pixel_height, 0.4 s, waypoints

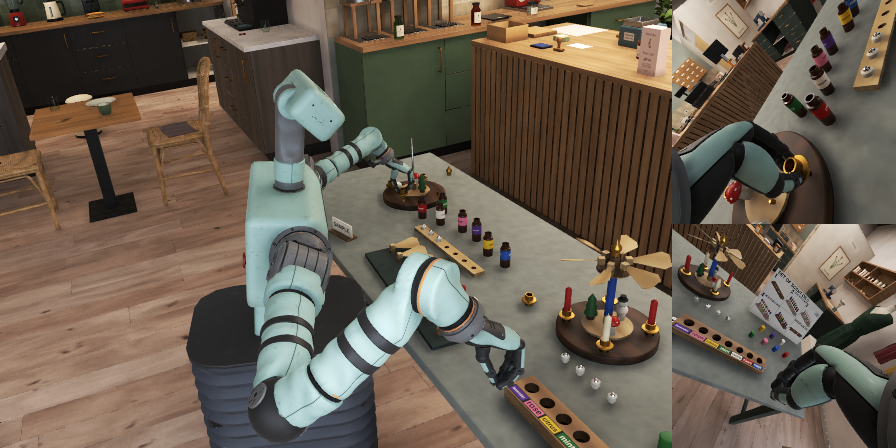R 173 617 685, 0 100 0, 100 0 1, 0, tips 12 36 104, 18 44 105, 3 41 105. L 145 859 1909, -1 100 0, -100 -1 7, 14, tips 13 -24 104, 18 -52 105, 3 -49 104. Base. Camera 928, -4 45 89, 100 10 0

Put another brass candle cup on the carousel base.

R496377311t500504499i500498499m500499499 L402189065500500499486t501494498i500506498m500501500 B500500500
